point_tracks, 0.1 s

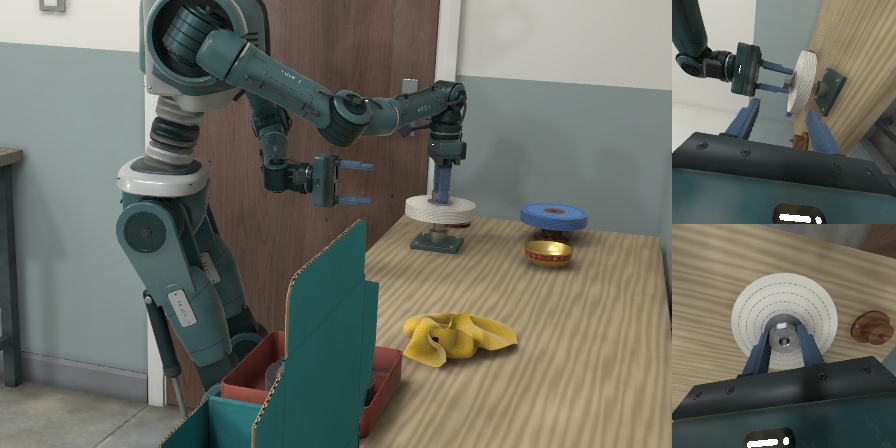R 224 -65 1973, -4 96 26, -12 -26 96, 36. L 70 -87 2013, 97 10 -24, -4 96 26, 65. Base. Camera 559, 4 -96 -26
0: (443.8, 137.1, 1.942)
1: (442.7, 195.7, 1.946)
2: (436.8, 189.6, 2.000)
10: (314.2, 178.3, 2.041)
11: (366.1, 202.1, 2.024)
12: (367.9, 164.2, 2.002)
base: (0.000, 0.000, 0.000)

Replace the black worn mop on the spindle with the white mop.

0: (444.0, 137.1, 1.942)
1: (439.1, 193.6, 1.964)
2: (441.3, 191.7, 1.982)
10: (314.2, 178.4, 2.042)
11: (366.2, 202.2, 2.024)
12: (367.9, 164.3, 2.002)
